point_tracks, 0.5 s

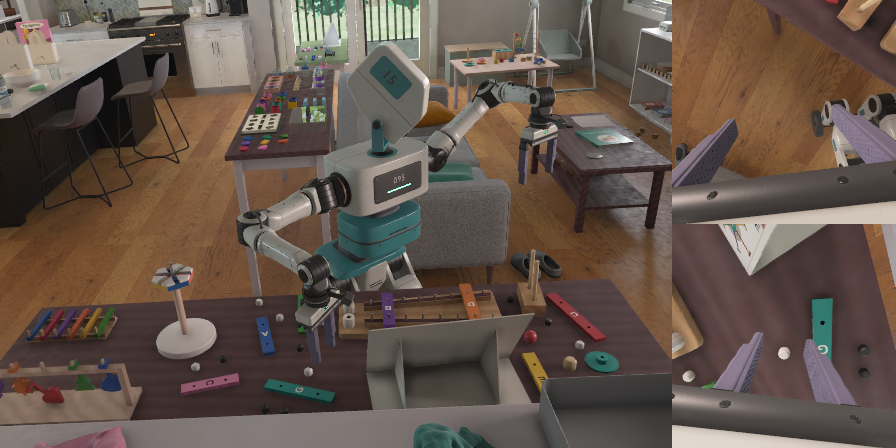R -33 326 1550, 7 84 53, -55 48 -68, 55. L 659 -163 1966, 7 89 45, -80 32 -51, 128. Base. Camera 1830, -7 -89 -45
0: (318.3, 313.4, 1.486)
1: (330.5, 339.6, 1.575)
2: (314.1, 357.8, 1.524)
10: (537.9, 138.9, 1.913)
11: (520.4, 179.9, 1.929)
12: (548.7, 167.6, 2.004)
base: (0.000, 0.000, 0.000)

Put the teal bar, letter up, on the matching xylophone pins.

0: (292.1, 336.1, 1.484)
1: (302.8, 364.3, 1.569)
2: (290.7, 383.3, 1.507)
10: (537.8, 138.9, 1.912)
11: (520.4, 179.9, 1.928)
12: (548.7, 167.6, 2.004)
